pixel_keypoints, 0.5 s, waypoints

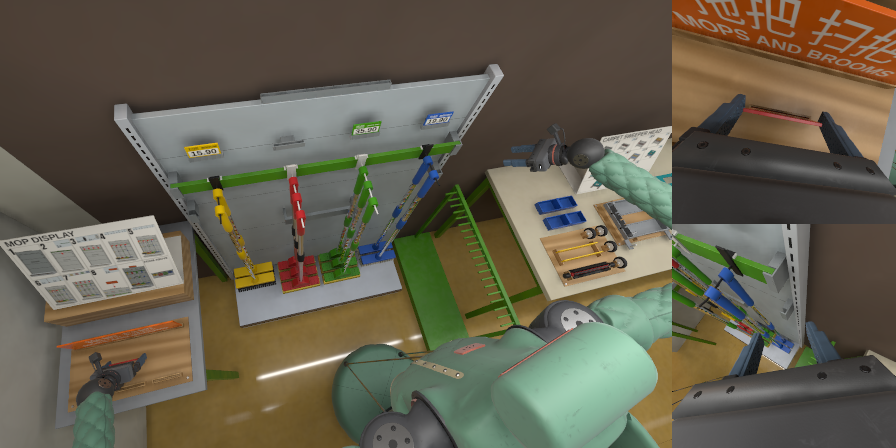R 597 -231 1138, -64 -12 76, 58 -72 38, 60. L -725 475 1157, -19 -6 98, 97 -18 18, 102. Base. Camera 1355, 9 -41 -91

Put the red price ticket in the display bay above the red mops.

R713395501669409501678386501 L275730500307697499276709502 B500499500
